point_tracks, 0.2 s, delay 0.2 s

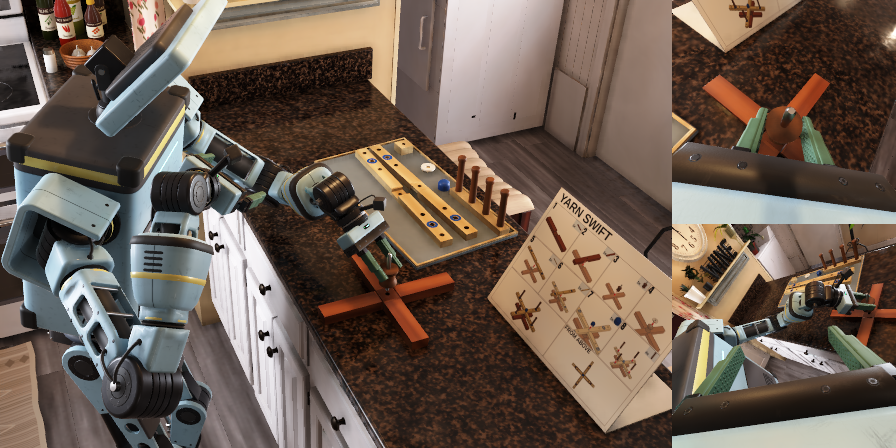R -187 -83 1497, 30 -17 94, 80 59 -15, 110. L 115 101 1790, 58 82 3, -63 47 -62, 43. Base. Camera 1209, 1 -82 -58
0: (203.2, 185.5, 1.384)
1: (205.3, 157.0, 1.507)
2: (260.5, 198.0, 1.487)
10: (356.1, 224.2, 1.787)
11: (379.2, 276.2, 1.771)
12: (396.1, 261.8, 1.809)
base: (0.000, 0.000, 0.000)

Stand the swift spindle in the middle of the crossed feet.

0: (203.0, 185.3, 1.385)
1: (205.1, 156.8, 1.507)
2: (260.4, 197.9, 1.488)
10: (356.3, 226.8, 1.791)
11: (380.8, 277.5, 1.777)
12: (395.0, 265.4, 1.810)
